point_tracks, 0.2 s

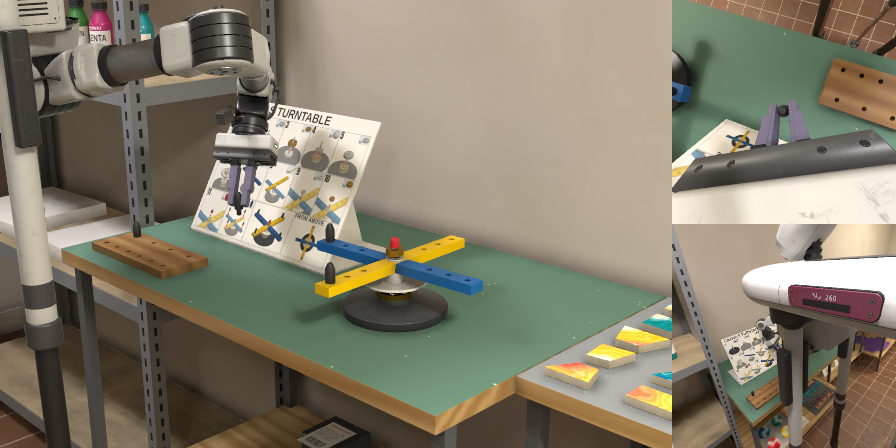R -179 -45 1778, -12 97 -20, -96 -7 26, 14. Base. Camera 603, -2 -96 -29
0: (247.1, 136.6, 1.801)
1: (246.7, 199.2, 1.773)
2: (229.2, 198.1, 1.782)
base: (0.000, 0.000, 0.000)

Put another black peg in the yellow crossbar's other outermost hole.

0: (273.6, 129.8, 1.763)
1: (273.6, 193.5, 1.735)
2: (259.4, 192.9, 1.740)
